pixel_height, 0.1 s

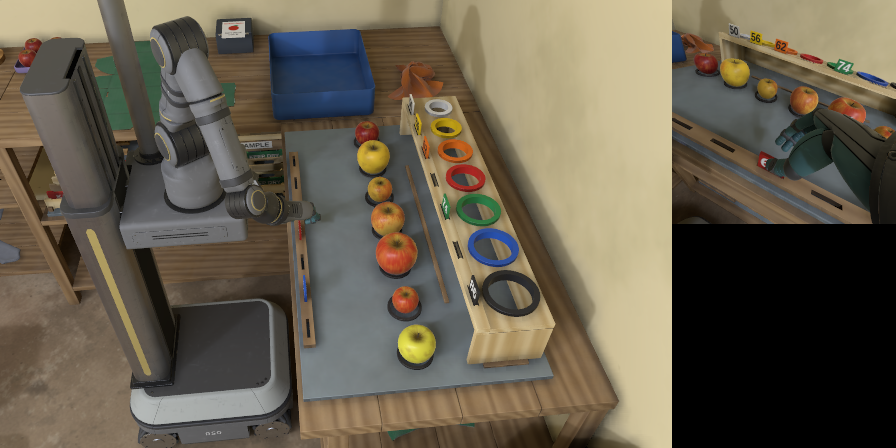R -82 953 987, -5 86 50, 99 0 10, 22, tips 13 22 104, 17 56 106, 4 56 105. Base. Camera 1028, 0 70 71, 100 0 0

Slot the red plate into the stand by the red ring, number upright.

R299218074500500500501t500500500i500500500m500499500 B500500500
